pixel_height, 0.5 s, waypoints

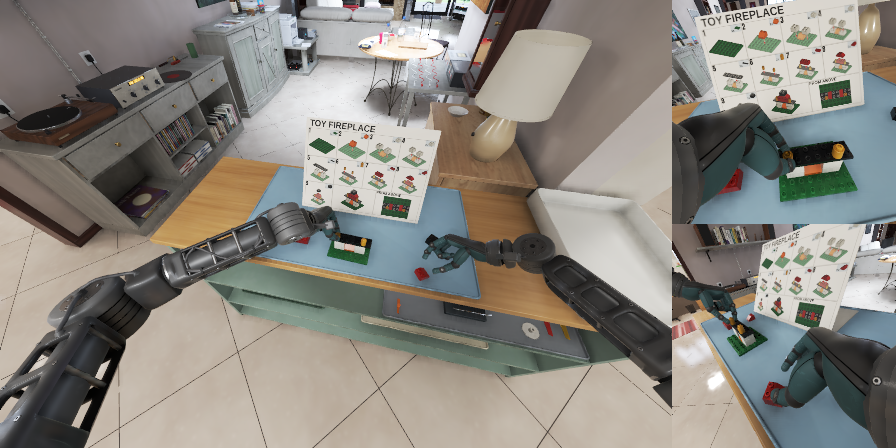R 271 563 312, -65 73 -23, -33 0 94, 19, tips 15 23 125, 15 71 126, 6 44 74, -10 40 66. L 2 540 397, 42 91 -2, -7 1 -100, 4, tips 16 -32 124, 17 -57 126, 7 -45 62, -10 -42 56. Base. Camera 618, 0 78 63, 100 0 0

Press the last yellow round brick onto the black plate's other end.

R431262055500500500499t500500500i500500500m500500499r500500500 L336232078500500500511t500509500i499489500m500501502r500501502 B500500500
